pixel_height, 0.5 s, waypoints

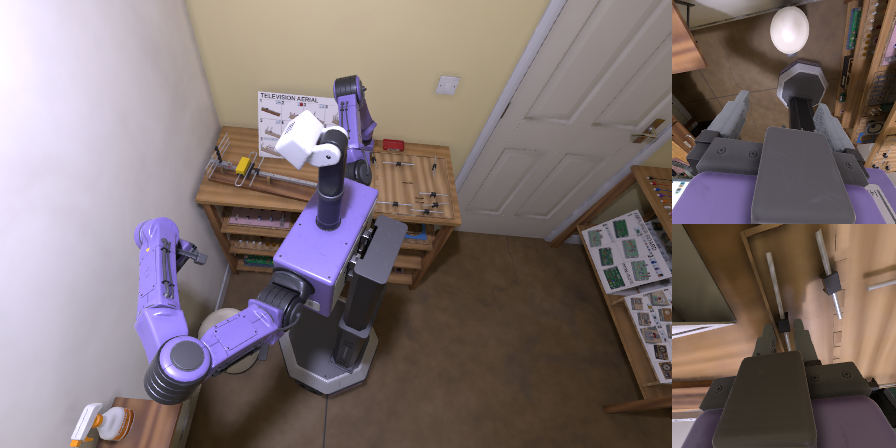R 187 1184 1162, 0 100 0, 99 0 -12, 29. L -380 911 421, 0 100 0, 41 0 91, 94. Base. Camera 1233, 5 83 55, 100 -6 0

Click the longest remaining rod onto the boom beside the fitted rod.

R359162032500500500500 L184272323 B500500500
